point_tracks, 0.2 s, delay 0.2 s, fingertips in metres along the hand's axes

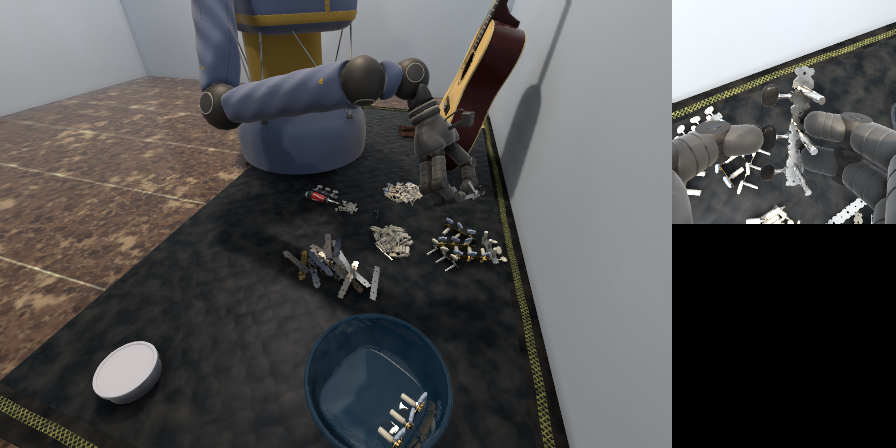R 264 -55 630, 44 89 11, -72 43 -55, 30, tips 0 -28 158, 15 25 160, -15 25 160. Camera 588, -1 -79 -62
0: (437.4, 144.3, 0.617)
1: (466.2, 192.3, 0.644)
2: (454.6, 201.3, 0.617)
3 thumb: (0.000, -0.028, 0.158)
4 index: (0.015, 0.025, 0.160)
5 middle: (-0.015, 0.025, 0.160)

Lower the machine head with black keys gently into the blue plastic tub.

0: (422.3, 143.7, 0.548)
1: (452.5, 201.6, 0.559)
2: (439.2, 207.9, 0.545)
3 thumb: (0.000, -0.025, 0.157)
4 index: (0.015, 0.023, 0.159)
5 middle: (-0.015, 0.023, 0.159)
